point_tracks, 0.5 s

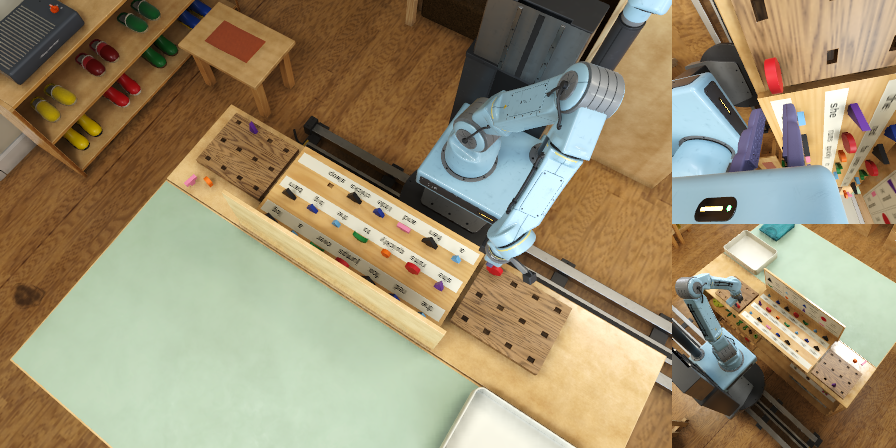R 395 96 1301, 6 37 93, -56 78 -28, 22. Base. Camera 1342, -6 -37 -93
0: (501.9, 245.2, 1.190)
1: (494.3, 254.1, 1.307)
2: (486.4, 267.4, 1.295)
base: (0.000, 0.000, 0.000)

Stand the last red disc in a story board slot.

0: (508.5, 251.4, 1.196)
1: (500.4, 259.8, 1.313)
2: (492.6, 273.1, 1.302)
